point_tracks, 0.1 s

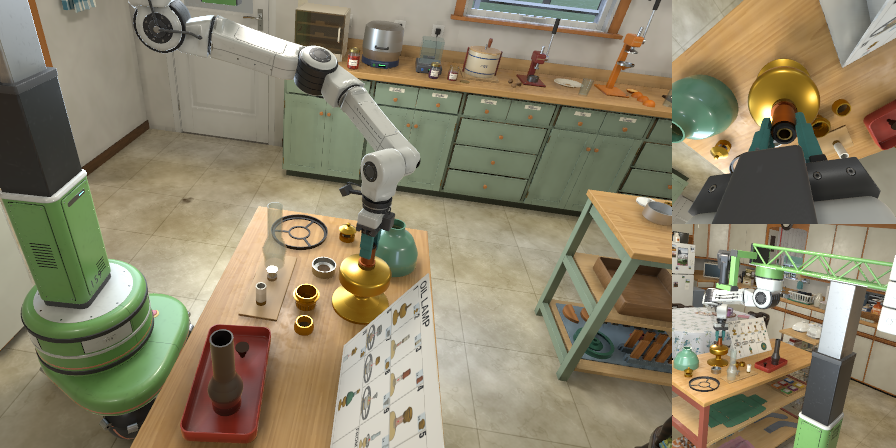R 82 61 1085, -8 82 56, -46 47 -76, 33. Base. Camera 840, 9 -82 -56
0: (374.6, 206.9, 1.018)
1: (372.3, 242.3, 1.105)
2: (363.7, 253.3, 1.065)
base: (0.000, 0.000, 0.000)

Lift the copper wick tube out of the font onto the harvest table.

0: (375.7, 200.9, 1.009)
1: (372.8, 237.8, 1.094)
2: (365.3, 247.3, 1.058)
